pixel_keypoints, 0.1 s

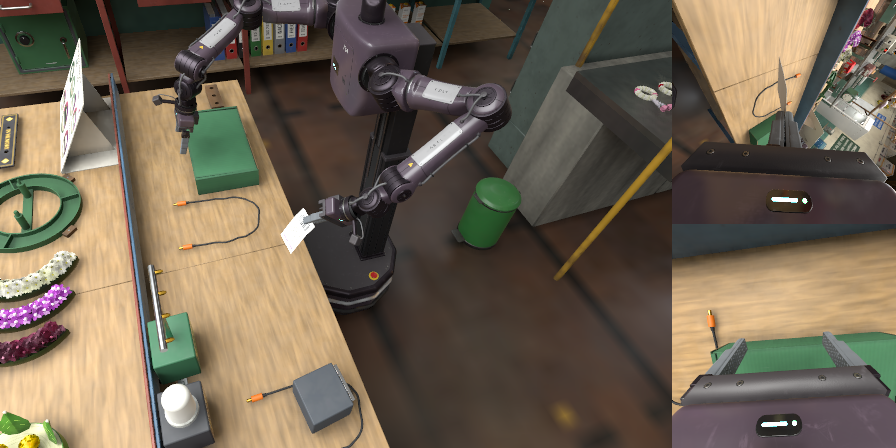R -535 -292 1555, -34 67 67, -33 -75 58, 110. L -77 -10 1264, -84 21 50, -55 -26 -80, 0. Base. Camera 1187, 9 -64 -76

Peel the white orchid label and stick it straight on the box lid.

R349329500 L508479500471493503473494497 B500460499
